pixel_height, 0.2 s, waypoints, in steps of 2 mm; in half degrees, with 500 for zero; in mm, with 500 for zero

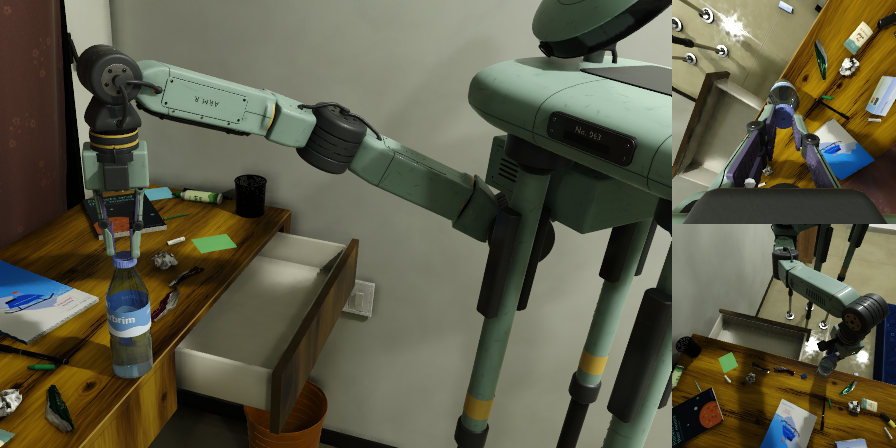R -283 439 821, 0 100 0, -96 0 -30, 21. Camera 1432, 3 43 90, 100 -7 0

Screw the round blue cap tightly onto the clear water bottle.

R122241496500500500497
